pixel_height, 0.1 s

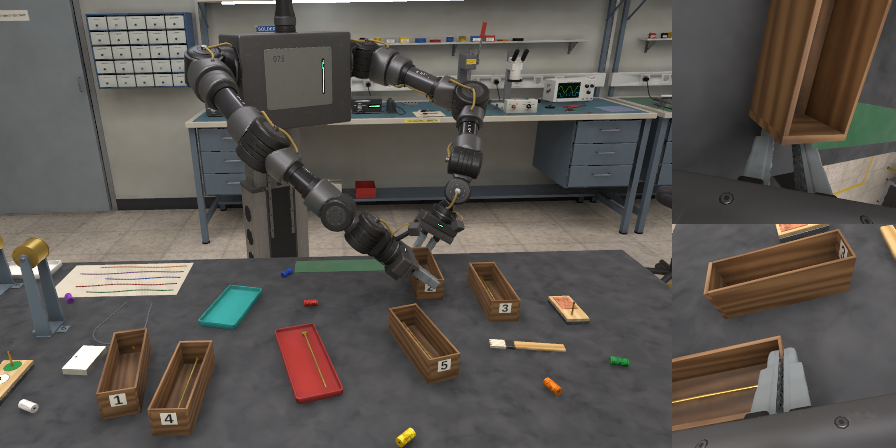R 221 585 1075, 78 63 1, 2 0 -100, 3. L 217 613 1278, -51 84 -15, -85 -52 -2, 19. Base. Camera 635, -1 37 93, 100 2 0

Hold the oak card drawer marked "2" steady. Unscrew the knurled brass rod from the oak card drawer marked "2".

R431281048500500500497 L416255022501500485503 B500500500
